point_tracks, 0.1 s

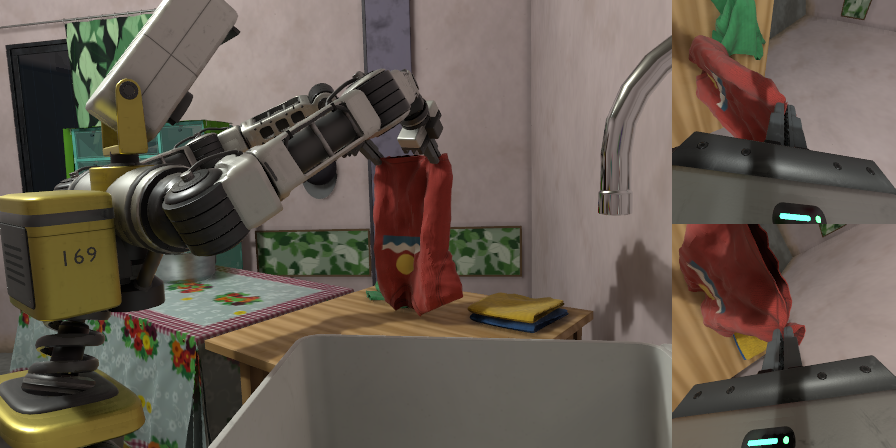R 221 -152 1224, 45 56 70, 43 -82 38, 3. L 102 -160 1335, 63 57 53, 42 -82 38, 3. Base. Camera 400, -5 -99 -12
0: (414.7, 118.4, 1.140)
1: (431.5, 159.4, 1.219)
2: (435.1, 151.6, 1.228)
10: (346.4, 125.1, 1.271)
11: (378.3, 154.0, 1.339)
12: (374.6, 161.4, 1.330)
base: (0.000, 0.000, 0.000)

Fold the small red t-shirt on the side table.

0: (412.3, 124.0, 1.135)
1: (429.1, 165.2, 1.213)
2: (432.5, 158.1, 1.222)
10: (343.9, 130.1, 1.265)
11: (375.4, 160.1, 1.332)
12: (372.0, 166.6, 1.324)
